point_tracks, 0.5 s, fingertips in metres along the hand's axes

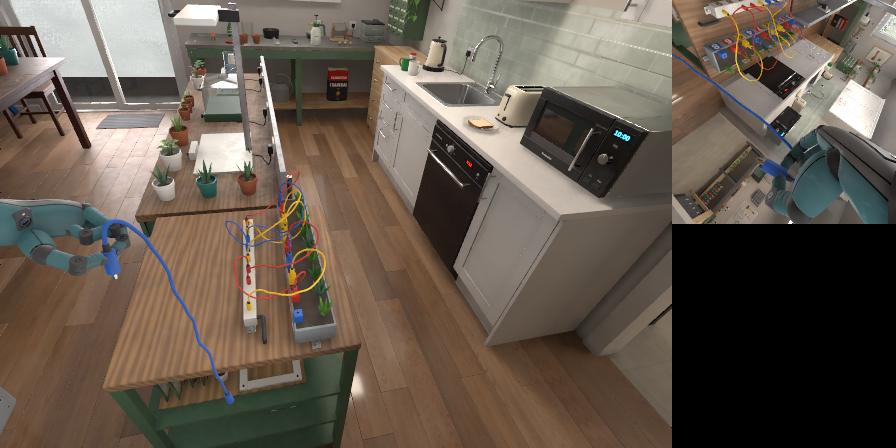R -227 33 341, 89 45 -2, 26 -47 84, 2, tips 15 28 90, 15 47 91, 5 38 52. Base. Camera 1595, 6 -78 -63
0: (15.2, 202.4, 0.344)
1: (106.6, 261.0, 0.332)
2: (124.3, 249.1, 0.351)
3 thumb: (0.015, 0.028, 0.090)
4 index: (0.015, 0.047, 0.091)
5 middle: (0.005, 0.038, 0.052)
base: (0.000, 0.000, 0.000)

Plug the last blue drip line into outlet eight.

0: (16.3, 201.7, 0.345)
1: (108.2, 259.4, 0.334)
2: (124.1, 248.7, 0.351)
3 thumb: (0.017, 0.041, 0.083)
4 index: (0.018, 0.036, 0.084)
base: (0.002, 0.130, -0.001)
